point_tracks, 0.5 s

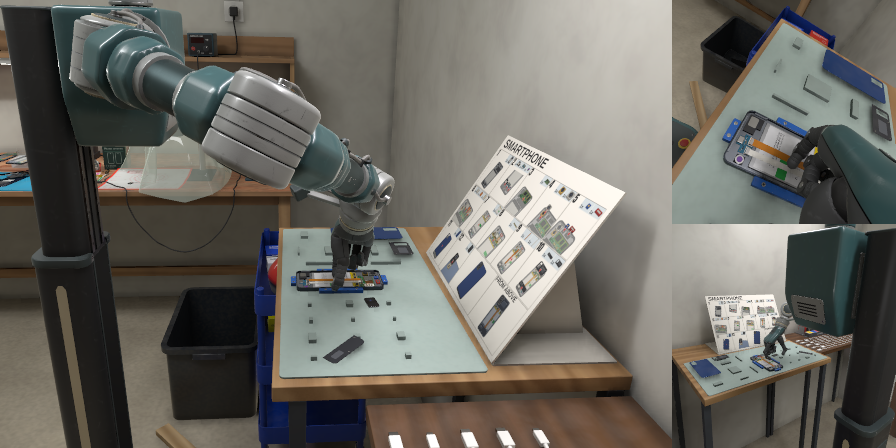R -2 106 986, -17 97 20, 0 -20 98, 38, tips 15 10 114, 15 83 115, 6 43 74, -10 40 66, -21 39 59. Base. Camera 1306, 2 -94 -33
0: (345.4, 217.4, 0.962)
1: (334.1, 286.0, 0.957)
2: (334.2, 276.4, 1.014)
3: (0.015, 0.010, 0.114)
4: (0.015, 0.083, 0.115)
5: (0.006, 0.043, 0.074)
6: (-0.010, 0.040, 0.066)
7: (-0.021, 0.039, 0.059)
base: (0.000, 0.000, 0.000)

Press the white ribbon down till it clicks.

0: (345.2, 221.7, 0.964)
1: (334.1, 290.3, 0.959)
2: (334.5, 280.5, 1.016)
